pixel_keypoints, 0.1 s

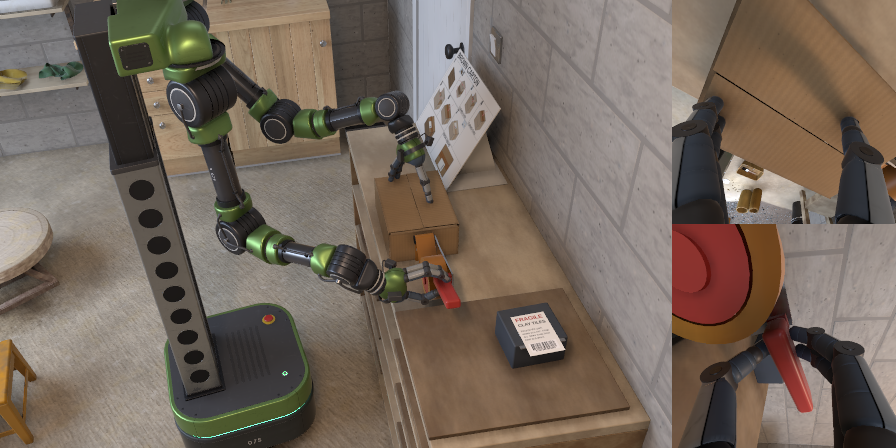R 249 138 1567, 100 -6 3, -3 -82 -58, 17, tips 0 -18 145, 12 13 145, -12 18 146. L 209 -104 1858, 8 78 61, 59 46 -66, 126, tips 0 75 146, 12 -73 147, -12 -74 147. Base. Camera 1193, -8 -79 -61

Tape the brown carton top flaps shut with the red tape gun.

R554590502604590500605580506t500521491i500490496m500480492 L573391503590461504558431501t500500499i500504501m500505501 B500500500
